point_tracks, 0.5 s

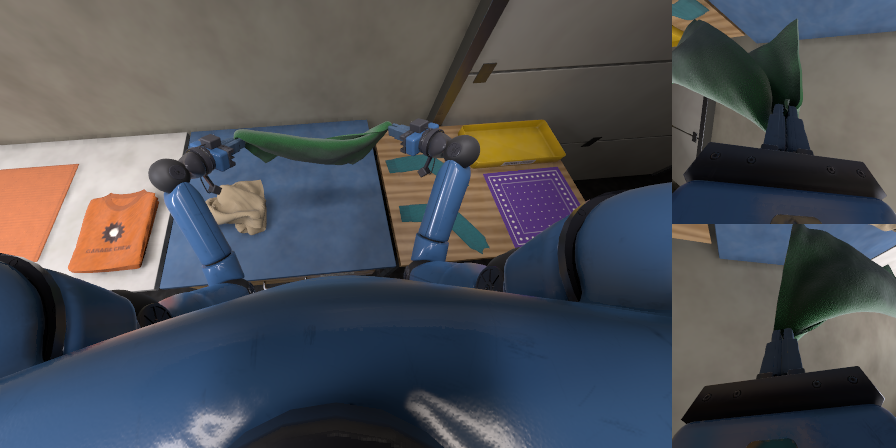R 175 -282 674, -53 -51 67, -81 54 -22, 4. L -285 -240 656, 37 -60 71, -91 -38 16, 6. Base. Head -6 67. Camera 1704, 0 -39 -92
0: (424.9, 139.7, 0.594)
1: (395.9, 127.5, 0.677)
2: (390.0, 131.0, 0.672)
10: (205.6, 157.1, 0.571)
11: (233.8, 139.7, 0.658)
12: (241.4, 142.6, 0.654)
base: (0.000, 0.000, 0.000)
head: (-0.106, 1.174)

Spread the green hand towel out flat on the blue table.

0: (415.9, 149.6, 0.653)
1: (390.0, 139.6, 0.741)
2: (385.4, 142.4, 0.737)
10: (217.4, 165.4, 0.631)
11: (242.5, 151.1, 0.723)
12: (248.9, 153.6, 0.719)
